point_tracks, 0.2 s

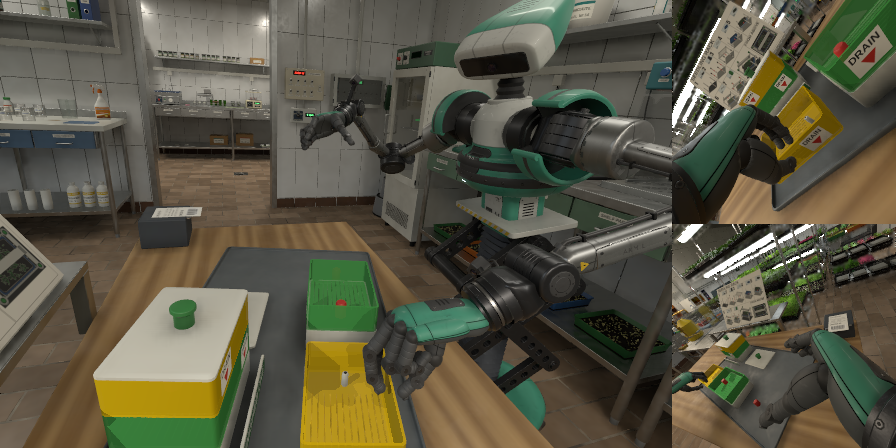R -18 -218 922, 17 75 -64, -96 -1 -26, 96, tips 15 -12 123, 21 106 124, 4 106 125, -13 107 122, -28 104 102. L 70 197 440, -37 93 8, 93 36 7, 17, tips 15 -31 124, 24 -62 125, 7 -63 125, -10 -40 66, -21 -39 60. Camera 388, 6 -94 -34
0: (321.6, 113.2, 0.998)
1: (349.5, 140.6, 0.937)
2: (306.1, 137.4, 0.907)
3: (0.015, -0.012, 0.123)
4: (0.021, 0.106, 0.124)
5: (0.004, 0.106, 0.125)
6: (-0.013, 0.107, 0.122)
7: (-0.028, 0.104, 0.102)
10: (429.2, 294.1, 0.431)
11: (405.6, 387.5, 0.441)
12: (377.8, 377.6, 0.439)
13: (0.015, -0.031, 0.124)
14: (0.024, -0.062, 0.125)
15: (0.007, -0.063, 0.125)
16: (-0.010, -0.040, 0.066)
17: (-0.021, -0.039, 0.060)

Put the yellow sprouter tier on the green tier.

0: (321.5, 113.2, 0.999)
1: (349.4, 140.7, 0.938)
2: (306.0, 137.5, 0.907)
10: (428.3, 303.1, 0.435)
11: (402.1, 394.5, 0.445)
12: (380.4, 386.8, 0.443)
13: (0.015, -0.034, 0.124)
14: (0.024, -0.058, 0.125)
15: (0.007, -0.060, 0.125)
